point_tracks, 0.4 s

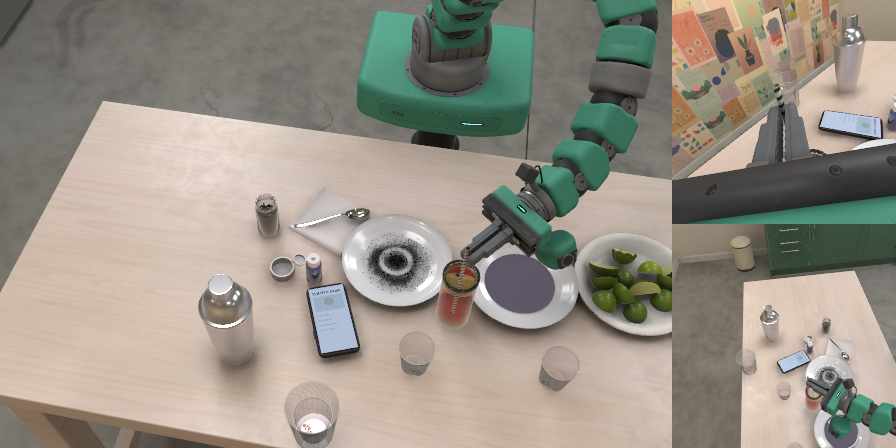R 216 50 1189, -79 58 -20, -60 -65 48, 5. Camera 2153, 0 -59 -80
0: (525.8, 210.7, 1.212)
1: (475.5, 259.4, 1.183)
2: (464.9, 249.0, 1.195)

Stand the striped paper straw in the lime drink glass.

0: (521.3, 224.6, 1.244)
1: (472.6, 272.7, 1.214)
2: (461.9, 262.1, 1.226)
